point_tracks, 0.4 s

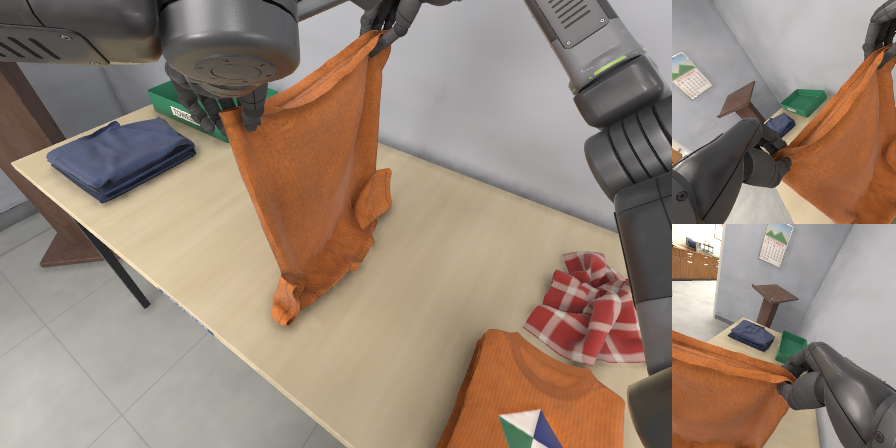R 61 -281 535, -40 66 63, -73 -65 22, 0, tips 15 48 122, 22 58 126, 3 56 124, -12 52 121, -27 54 109. L -101 -118 384, -3 44 90, 52 77 -36, 0, tips 16 -47 121, 20 -60 126, 4 -55 124, -12 -53 121, -28 -54 109. Base. Head -14 43. Camera 565, 1 -69 -72
0: (413.4, -36.5, 0.459)
1: (377.1, 52.6, 0.533)
2: (367.8, 46.0, 0.537)
3: (0.015, 0.048, 0.122)
4: (0.022, 0.058, 0.126)
5: (0.003, 0.056, 0.124)
6: (-0.012, 0.052, 0.121)
7: (-0.027, 0.054, 0.109)
10: (218.2, 19.8, 0.276)
11: (251.9, 127.7, 0.381)
12: (244.5, 116.3, 0.388)
13: (0.016, -0.047, 0.121)
14: (0.020, -0.060, 0.126)
15: (0.004, -0.055, 0.124)
16: (-0.012, -0.053, 0.121)
17: (-0.028, -0.054, 0.109)
base: (0.000, 0.000, 0.000)
head: (-0.250, 0.749)

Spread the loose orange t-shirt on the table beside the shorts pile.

0: (385.3, -9.1, 0.501)
1: (356.2, 70.4, 0.575)
2: (347.7, 64.3, 0.580)
3: (0.019, 0.068, 0.110)
4: (0.020, 0.040, 0.118)
5: (0.004, 0.049, 0.121)
6: (-0.013, 0.052, 0.121)
10: (197.8, 52.2, 0.317)
11: (234.2, 142.3, 0.421)
12: (227.9, 131.9, 0.428)
13: (0.019, -0.067, 0.111)
14: (0.020, -0.042, 0.118)
15: (0.004, -0.049, 0.121)
